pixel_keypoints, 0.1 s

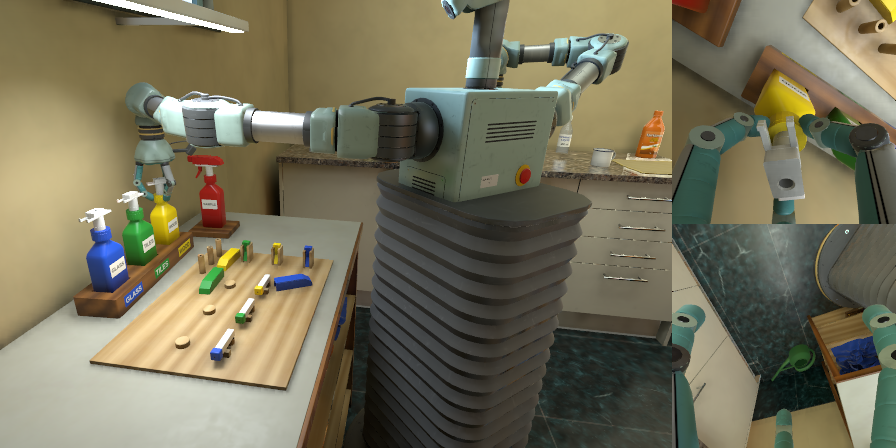R 488 -294 1290, -2 93 36, -86 17 -48, 142, tips 0 -82 147, 71 41 147, -71 41 147. L -470 -78 1055, -2 93 36, 83 22 -51, 28, tips 0 23 146, 18 -12 146, -19 -11 146. Base. Camera 494, 2 -93 -36

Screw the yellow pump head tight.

R653308500 L319388500326458498325453501t500475487i470518479m530518479 B500500500
